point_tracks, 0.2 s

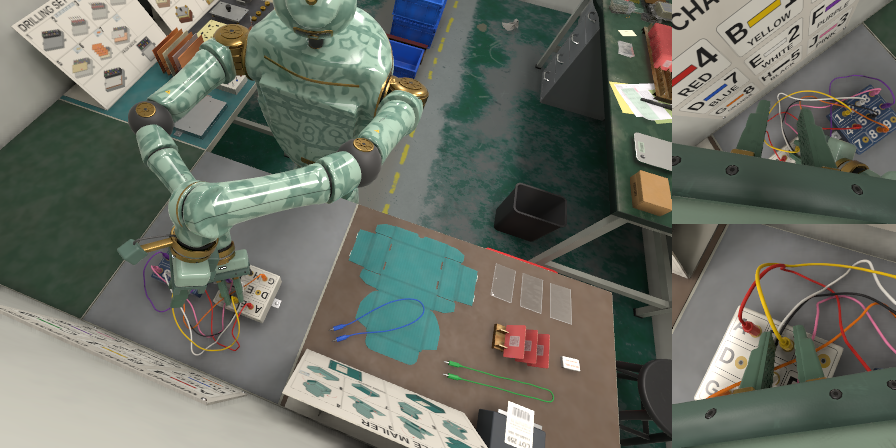R -257 187 776, 10 90 43, -97 19 -17, 21. L -289 124 560, -47 70 53, -39 -71 59, 30. Base. Camera 875, 6 -45 -89
0: (220.9, 256.7, 0.724)
1: (241.3, 295.3, 0.779)
2: (224.8, 299.0, 0.772)
10: (190.3, 247.7, 0.496)
11: (174.7, 280.2, 0.575)
12: (177.0, 303.1, 0.546)
base: (0.000, 0.000, 0.000)

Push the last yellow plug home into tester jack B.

0: (220.2, 254.7, 0.721)
1: (240.7, 293.5, 0.777)
2: (224.1, 297.3, 0.770)
10: (193.3, 247.9, 0.497)
11: (178.0, 280.4, 0.576)
12: (180.6, 303.3, 0.547)
